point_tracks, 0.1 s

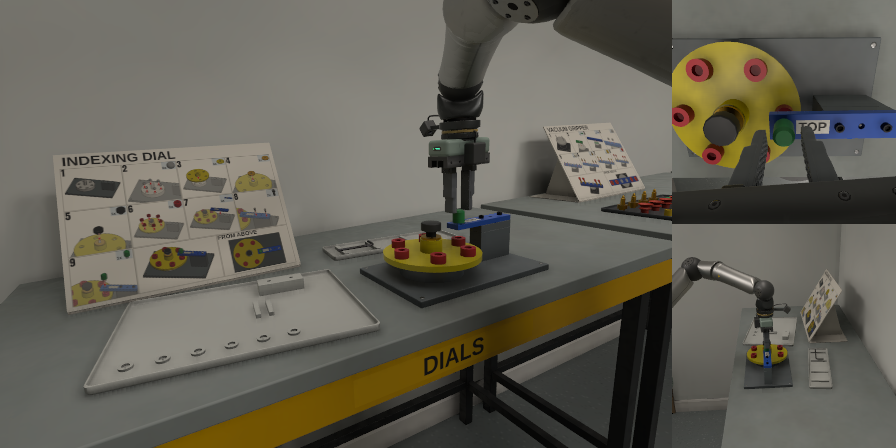R 230 -36 699, 6 97 22, 85 -16 49, 32. Camera 260, -6 -97 -22
0: (458.4, 138.2, 0.673)
1: (448.0, 205.8, 0.686)
2: (467.1, 202.0, 0.712)

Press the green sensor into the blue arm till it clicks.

0: (458.0, 135.3, 0.672)
1: (447.6, 203.0, 0.685)
2: (466.8, 199.3, 0.711)
